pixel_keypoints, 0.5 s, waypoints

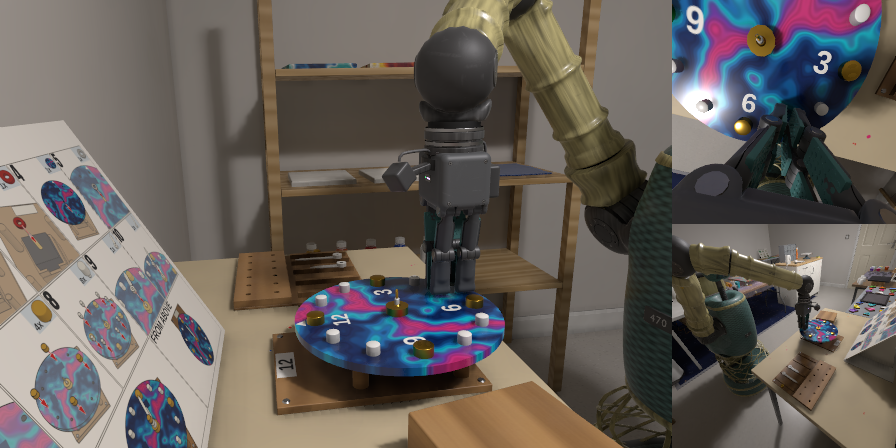R 133 61 583, 3 97 26, -15 -25 96, 6. Camera 284, -2 -97 -25

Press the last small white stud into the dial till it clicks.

R615429502617588493606572510
